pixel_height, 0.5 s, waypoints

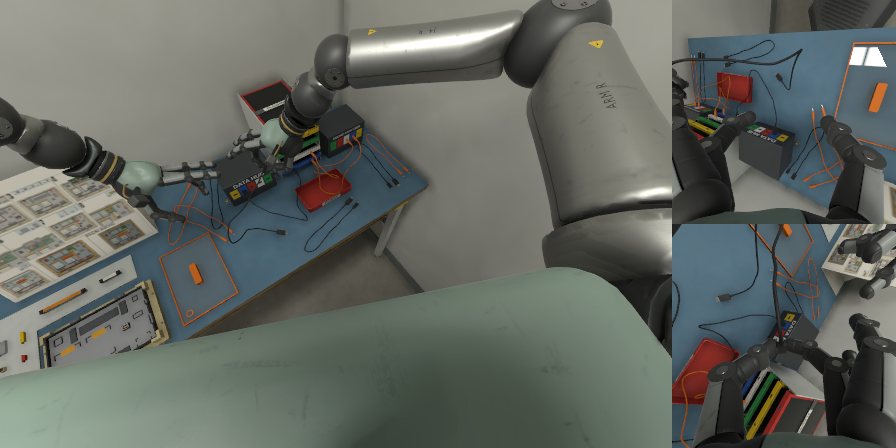R -181 466 424, -59 81 0, -79 -58 16, 5, tips 0 -15 143, 23 77 145, 0 8 143, -23 78 145. L -347 485 322, 50 86 9, -70 47 -54, 75, tips 0 52 145, 23 -102 129, 0 -40 147, -23 -103 129. Base. Camera 757, 0 88 48, 100 0 0

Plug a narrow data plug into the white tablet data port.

R248152364562416506495t500532481i500500500m500453456r500500499 L205210224464451469471t500484500i500500500m500515500r500500500 B500500500
